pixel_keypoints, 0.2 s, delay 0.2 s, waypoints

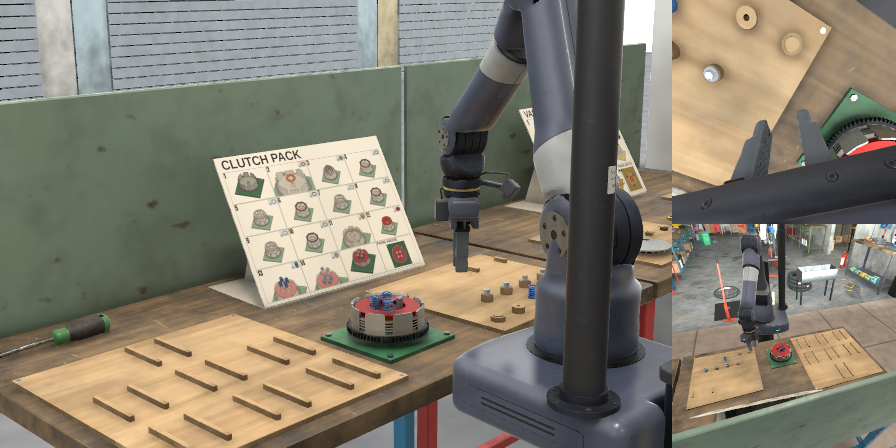R 217 67 1673, 1 97 23, -1 23 -97, 29. Base. Camera 1422, -2 -97 -23

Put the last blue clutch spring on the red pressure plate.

R666447530662539530666550530 B500500500
